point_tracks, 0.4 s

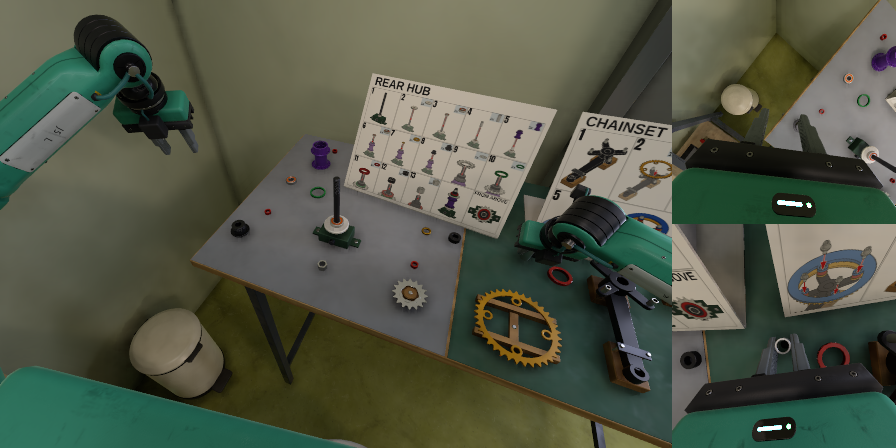R 436 60 673, 17 29 94, 94 26 -24, 19. L -319 -158 609, -5 39 92, 99 -10 9, 44. Base. Camera 559, 0 -68 -73
0: (556.8, 236.9, 0.559)
1: (519.0, 247.4, 0.677)
2: (538.0, 252.3, 0.668)
10: (147.4, 100.2, 0.498)
11: (194.9, 144.3, 0.612)
12: (162.3, 146.7, 0.606)
base: (0.000, 0.000, 0.000)

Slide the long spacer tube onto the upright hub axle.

0: (558.5, 226.5, 0.541)
1: (523.1, 240.4, 0.656)
2: (533.1, 242.6, 0.652)
10: (147.5, 100.2, 0.499)
11: (195.0, 144.3, 0.612)
12: (162.4, 146.7, 0.606)
